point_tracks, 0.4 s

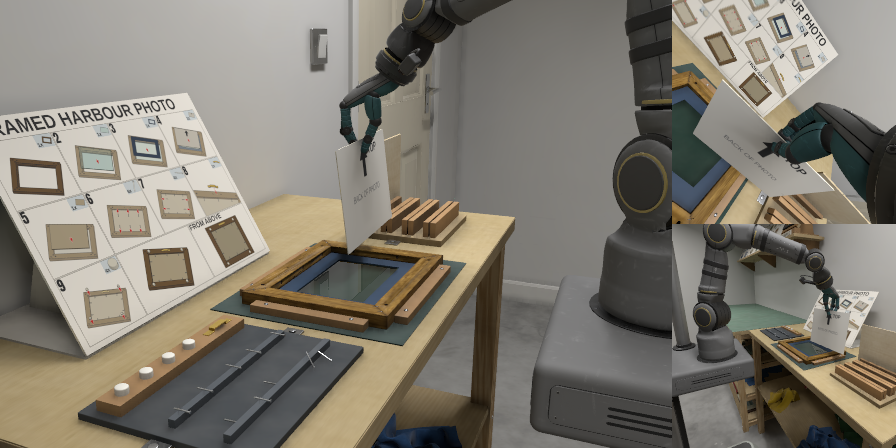R 41 -120 1020, 5 96 26, -93 -5 37, 0, tips 13 36 103, 18 44 105, 4 44 104. Base. Camera 352, 0 -96 -27
0: (358.2, 66.2, 0.988)
1: (367.5, 145.7, 1.016)
2: (355.3, 145.6, 1.023)
3: (0.013, 0.036, 0.103)
4: (0.018, 0.044, 0.105)
5: (0.004, 0.044, 0.104)
base: (0.000, 0.000, 0.000)

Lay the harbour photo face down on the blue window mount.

0: (315.6, 87.8, 0.914)
1: (345.4, 168.5, 0.939)
2: (332.2, 171.8, 0.944)
3: (0.018, 0.066, 0.085)
4: (0.016, 0.023, 0.093)
5: (0.005, 0.035, 0.099)
